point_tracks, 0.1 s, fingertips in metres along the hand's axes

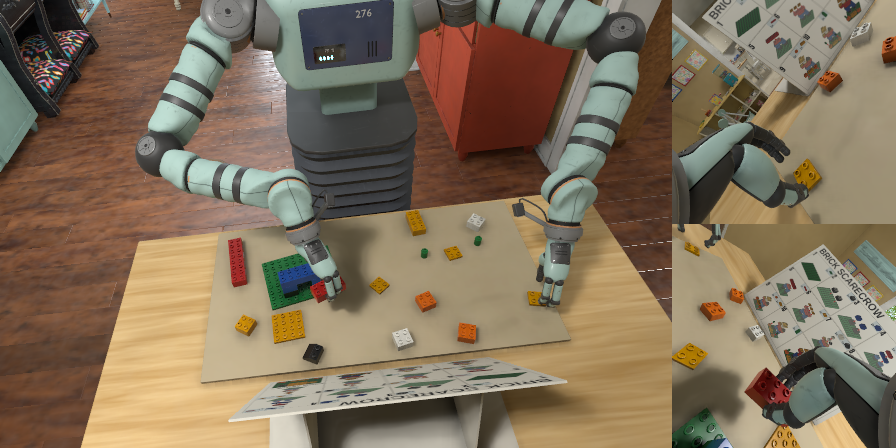R -15 122 852, 8 67 74, 45 64 -62, 26, tips 12 18 105, 19 56 105, 4 57 105. L 412 130 868, 7 66 75, 15 -75 65, 40, tips 13 -13 104, 18 -65 105, 4 -65 105. Base. Camera 1594, -8 -66 -75
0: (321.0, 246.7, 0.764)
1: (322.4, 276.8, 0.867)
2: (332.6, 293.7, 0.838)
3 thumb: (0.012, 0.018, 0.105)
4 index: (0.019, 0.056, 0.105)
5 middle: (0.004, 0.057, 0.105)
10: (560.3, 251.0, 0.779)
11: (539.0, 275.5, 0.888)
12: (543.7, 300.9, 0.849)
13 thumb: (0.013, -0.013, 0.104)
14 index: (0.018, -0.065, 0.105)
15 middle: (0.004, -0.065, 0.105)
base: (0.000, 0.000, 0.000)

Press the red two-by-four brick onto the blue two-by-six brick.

0: (302.1, 229.1, 0.776)
1: (307.8, 262.6, 0.875)
2: (312.6, 274.2, 0.856)
3 thumb: (0.015, 0.044, 0.096)
4 index: (0.017, 0.039, 0.100)
5 middle: (0.004, 0.046, 0.102)
10: (560.4, 251.1, 0.779)
11: (539.0, 275.5, 0.888)
12: (543.8, 301.1, 0.849)
13 thumb: (0.013, -0.012, 0.104)
